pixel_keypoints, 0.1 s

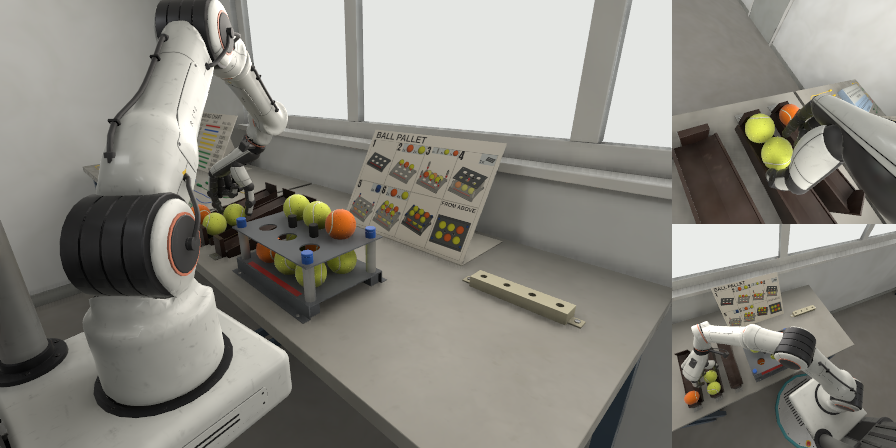R -301 -45 1130, 5 93 37, -95 -7 30, 47, tips 22 20 176, 21 113 178, 9 62 105, -14 57 93, -31 55 85. Base. Camera 436, -4 -93 -37

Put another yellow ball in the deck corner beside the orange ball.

R392416500407477501389475499t500506500i500495500m500500499r500500499l500500500 B500500500
